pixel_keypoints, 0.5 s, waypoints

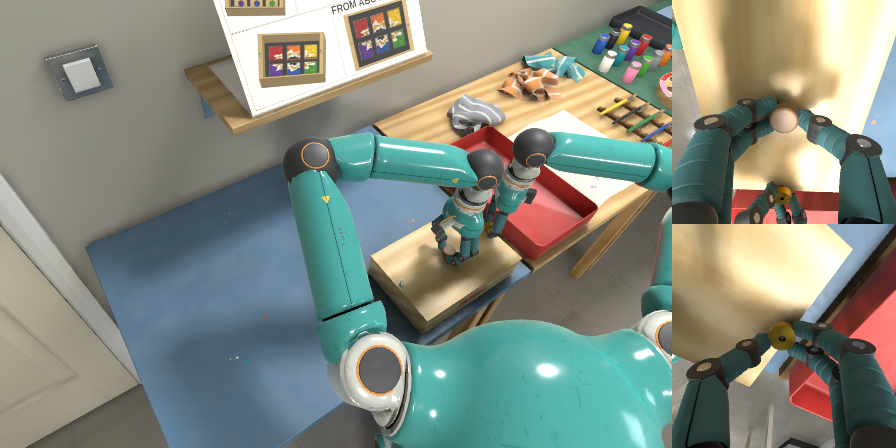R 353 4 1011, -4 62 79, 34 -73 59, 17, tips 0 -20 145, 12 16 146, -12 11 146. L 241 57 960, -5 65 76, -54 -66 52, 18, tips 0 20 144, 12 -15 146, -12 -15 146. Base. Camera 862, 3 -63 -78

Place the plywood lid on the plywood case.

R673449498651505506659501491t500507498i500496499m500496498 L626484503607535498614546506t500482492i500510496m500516494 B500500500
